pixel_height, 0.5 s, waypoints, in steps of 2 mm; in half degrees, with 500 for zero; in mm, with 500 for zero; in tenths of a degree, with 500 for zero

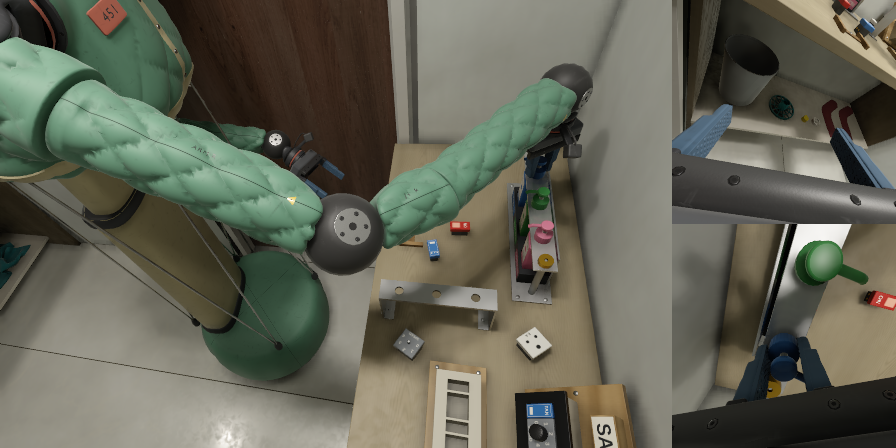R 326 739 635, 0 100 0, -94 0 -33, 31. L -174 938 831, 75 44 -50, -38 -33 -86, 110. Base. Camera 1693, -14 80 58, 99 17 0

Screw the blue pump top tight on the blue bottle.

R538165480500450500546 L331183378500500500500 B500500500
